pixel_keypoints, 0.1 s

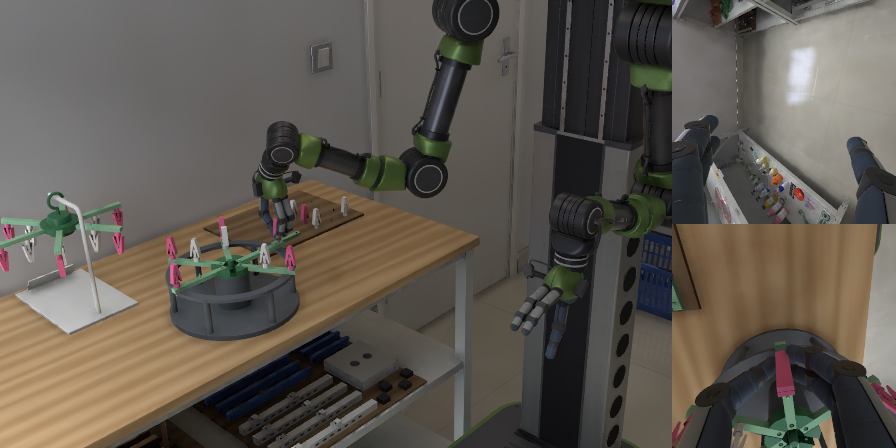R -138 17 1970, 13 93 34, 67 17 -72, 5, tips 0 -12 145, 12 10 146, -12 10 146. L 368 209 1520, -47 87 -15, 54 42 73, 126, tips 0 75 145, 12 -74 147, -12 -74 147. Base. Camera 955, -5 -91 -41

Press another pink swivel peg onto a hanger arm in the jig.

R434443502439513501444515503t500514494i500489495m500488495 L726583500 B500500500
